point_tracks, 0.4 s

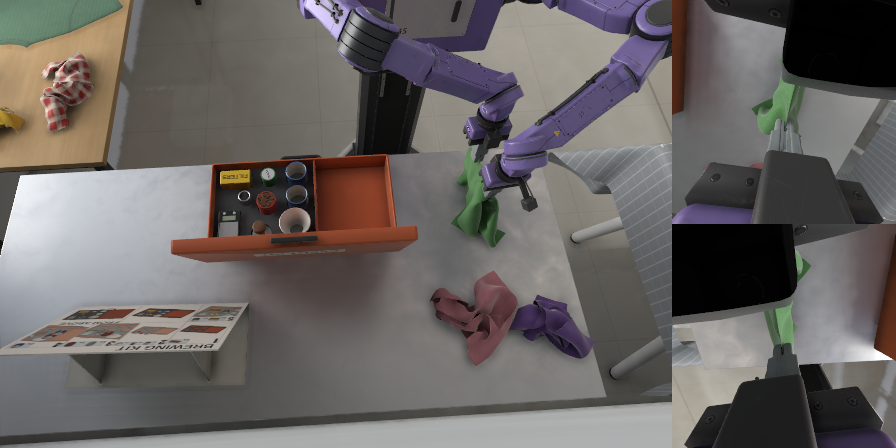R 359 -175 1146, 3 51 86, -98 16 -6, 2. L 375 -81 1103, -2 29 96, 98 -17 7, 2. Base. Camera 1111, -1 -40 -92
0: (488.9, 121.0, 1.042)
1: (480.7, 153.5, 1.146)
2: (472.2, 154.8, 1.145)
10: (507.6, 169.7, 0.989)
11: (493.1, 188.9, 1.104)
12: (484.4, 190.4, 1.102)
base: (0.000, 0.000, 0.000)

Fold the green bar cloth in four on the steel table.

0: (481.0, 121.2, 1.102)
1: (473.4, 151.7, 1.207)
2: (466.1, 152.9, 1.206)
10: (497.6, 166.5, 1.049)
11: (484.6, 185.8, 1.164)
12: (477.2, 187.0, 1.163)
